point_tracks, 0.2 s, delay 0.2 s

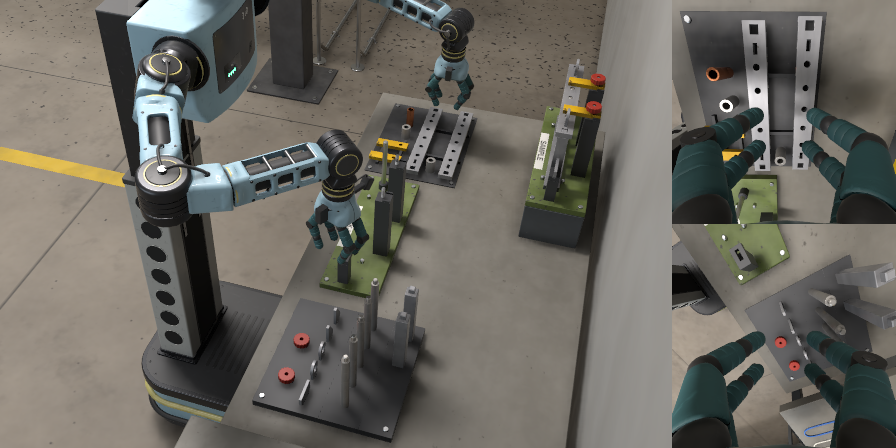R 2 42 1562, -1 74 67, 72 47 -51, 38, tips 19 -25 131, 19 29 131, -19 29 131, -19 -29 131. L 292 -324 2100, 1 69 72, 95 22 -22, 39, tips 19 28 130, 19 -27 130, -19 -27 130, -19 27 130. Base. Camera 1319, 0 -73 -68
0: (337.0, 197.1, 1.482)
1: (325.2, 237.3, 1.577)
2: (346.9, 251.9, 1.547)
3: (0.019, -0.025, 0.131)
4: (0.019, 0.029, 0.131)
5: (-0.019, 0.029, 0.131)
6: (-0.019, -0.029, 0.131)
10: (451.6, 59.7, 2.013)
11: (458.4, 100.4, 2.093)
12: (436.1, 96.3, 2.106)
13: (0.019, 0.028, 0.130)
14: (0.019, -0.027, 0.130)
15: (-0.019, -0.027, 0.130)
16: (-0.019, 0.027, 0.130)
base: (0.000, 0.000, 0.000)

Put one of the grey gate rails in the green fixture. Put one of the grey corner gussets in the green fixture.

0: (337.5, 215.9, 1.517)
1: (326.5, 258.9, 1.602)
2: (343.9, 267.2, 1.585)
3: (0.019, -0.017, 0.131)
4: (0.019, 0.020, 0.131)
5: (-0.019, 0.020, 0.131)
6: (-0.019, -0.020, 0.131)
10: (460.4, 81.3, 2.041)
11: (468.7, 122.5, 2.115)
12: (442.5, 117.7, 2.131)
13: (0.019, 0.033, 0.131)
14: (0.019, -0.033, 0.131)
15: (-0.019, -0.033, 0.131)
16: (-0.019, 0.033, 0.131)
